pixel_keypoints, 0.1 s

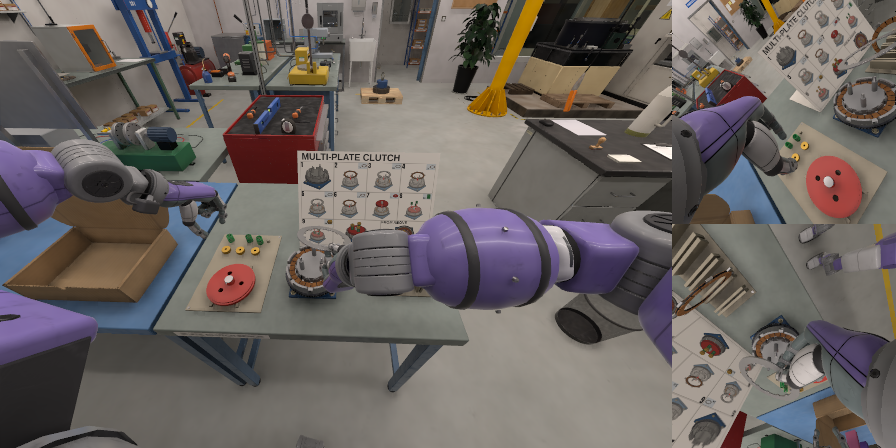R -7 57 479, -34 -42 84, -9 90 42, 0, tips 15 41 124, 22 53 125, 5 52 125, -10 43 55. L -283 4 515, -1 71 70, -45 63 -64, 22, tips 15 -21 125, 15 -72 126, 6 -43 74, -10 -40 66. Base. Head 14 45. Camera 1437, 0 -71 -70

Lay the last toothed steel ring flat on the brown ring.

R512599549487537526487552534t503529485i498485493m500486491r500500500 L353435500370509504383494496t500500499i500499499m500500500r500500500 B500500500
